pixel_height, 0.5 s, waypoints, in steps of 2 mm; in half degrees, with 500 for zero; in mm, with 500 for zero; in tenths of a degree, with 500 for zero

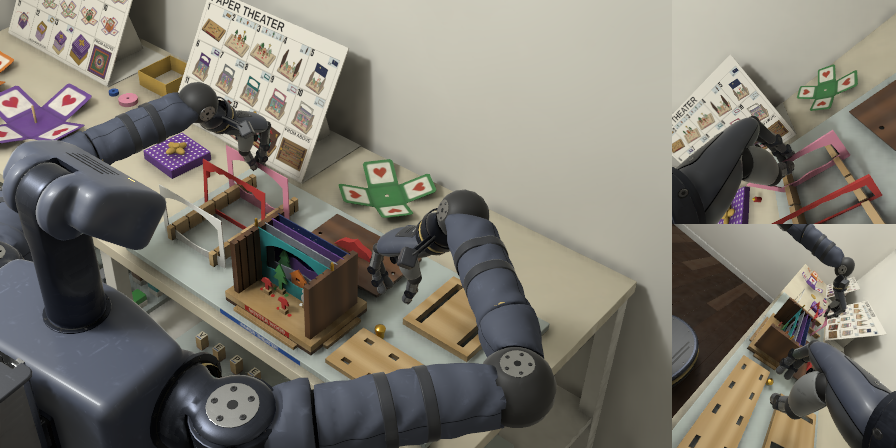R 88 1072 1175, 0 100 0, -74 0 67, 28, tips 15 25 125, 24 68 126, 6 68 125, -10 40 66, -22 39 59. L -162 1135 1617, 5 100 6, -66 8 -74, 0, tips 15 -38 124, 24 -52 126, 6 -53 125, -10 -40 66, -21 -39 59. Base. Camera 2066, 0 62 78, 100 1 0

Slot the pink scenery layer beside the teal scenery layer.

R395288497t500501500i500500500m500500500r500500500l500500500 L255145485t501484494i498509496m500507497r500500495l501499495 B500500500
